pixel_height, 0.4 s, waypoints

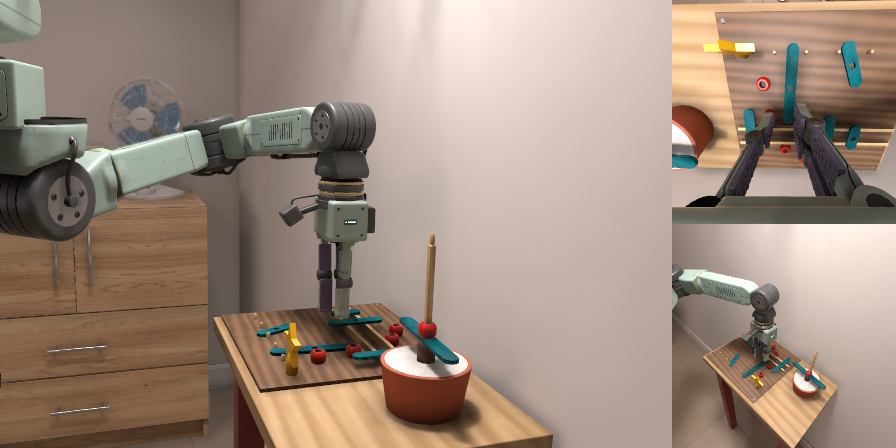R 10 279 911, 0 100 -3, -31 2 95, 25. Base. Camera 353, 0 18 98, 100 -3 0

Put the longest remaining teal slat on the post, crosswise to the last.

R333316049502505500500 B500500500
